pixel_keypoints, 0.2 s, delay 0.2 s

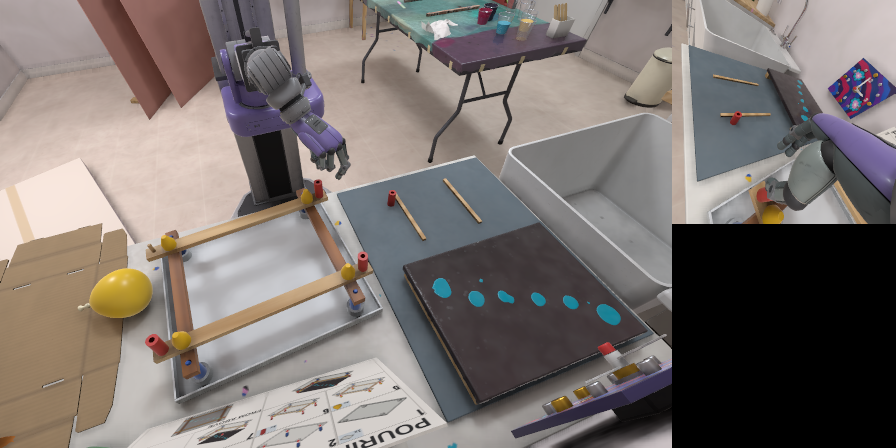R -14 -128 719, 5 64 76, 85 37 -36, 41, tips 15 19 122, 24 76 123, 6 75 123, -8 31 75, -18 31 66. Base. Camera 639, -3 -64 -76

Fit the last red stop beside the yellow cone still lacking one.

R534354554522411553543429541t500500500i500500500m500500500r500501502l500501505 B500500500
